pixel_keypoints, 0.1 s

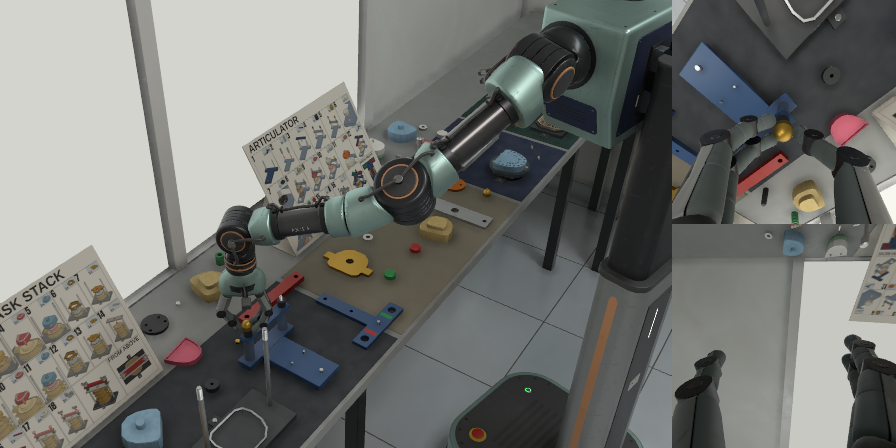R 431 -416 2060, -69 -20 69, -67 53 -52, 126, tips 0 -75 146, 12 74 147, -12 74 147. L -180 200 1588, 0 81 59, -99 9 -12, 16, tips 0 17 145, 12 -17 146, -12 -14 146. Base. Camera 2019, 0 -81 -59

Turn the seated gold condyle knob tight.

R703266500t500500500 L406580499400653494420641503t500504499i500497500m500493500 B500500500
